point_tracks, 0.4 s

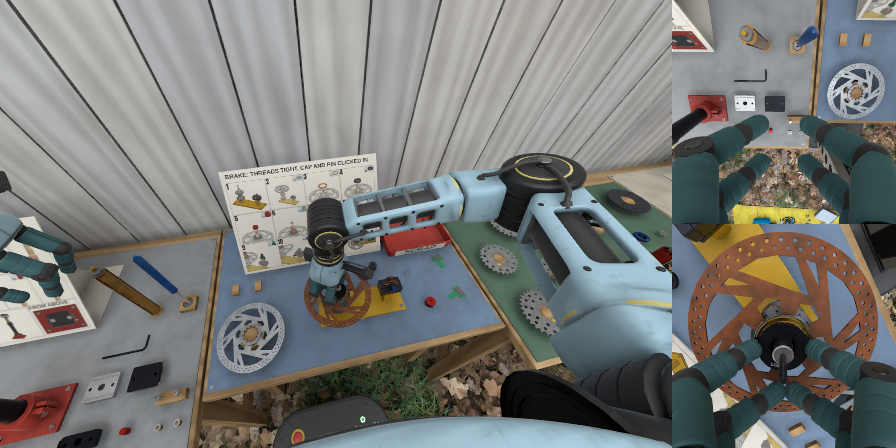R -14 146 556, 0 66 75, -37 70 -61, 32, tips 19 -24 130, 19 24 131, -19 8 126, -19 -6 125. L -410 78 330, 0 66 75, 98 -16 14, 24, tips 19 20 131, 19 -20 131, -19 -20 131, -19 20 131. Base. Camera 1399, 0 -66 -76
0: (327.6, 257.3, 0.466)
1: (333.1, 276.1, 0.572)
2: (324.4, 295.3, 0.540)
3: (0.019, -0.024, 0.130)
4: (0.019, 0.024, 0.131)
5: (-0.019, 0.008, 0.126)
6: (-0.019, -0.006, 0.125)
10: (-70.7, 222.4, 0.240)
11: (58.2, 276.3, 0.333)
12: (22.2, 282.2, 0.327)
13: (0.019, 0.020, 0.131)
14: (0.019, -0.020, 0.131)
15: (-0.019, -0.020, 0.131)
16: (-0.019, 0.020, 0.131)
base: (0.000, 0.000, 0.000)

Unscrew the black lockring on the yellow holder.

0: (327.9, 264.0, 0.455)
1: (326.0, 284.4, 0.557)
2: (332.2, 298.4, 0.535)
3: (0.019, -0.014, 0.128)
4: (0.019, 0.007, 0.126)
5: (-0.019, 0.010, 0.127)
6: (-0.019, -0.007, 0.127)
10: (-70.7, 222.3, 0.240)
11: (58.4, 276.2, 0.333)
12: (22.1, 282.2, 0.327)
14: (0.019, -0.020, 0.132)
15: (-0.019, -0.020, 0.132)
